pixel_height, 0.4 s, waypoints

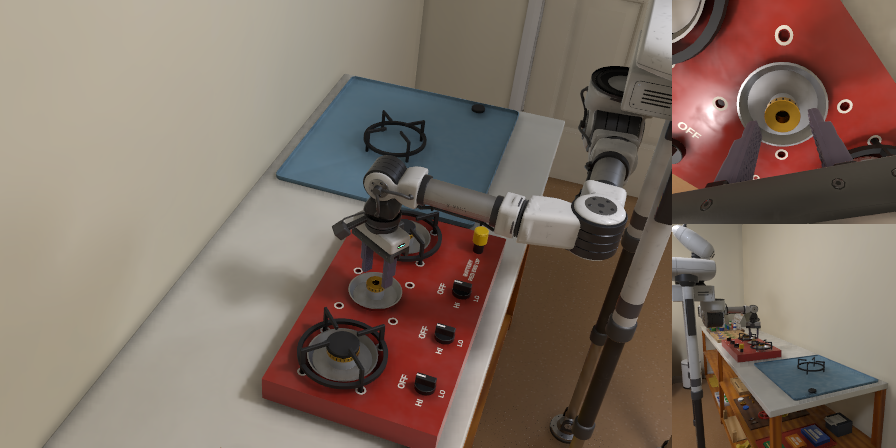R 116 1049 1174, 0 100 0, -62 0 78, 48. Base. Camera 1164, 2 62 78, 100 -4 0

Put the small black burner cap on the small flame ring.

R389233162500498500500 B500500500
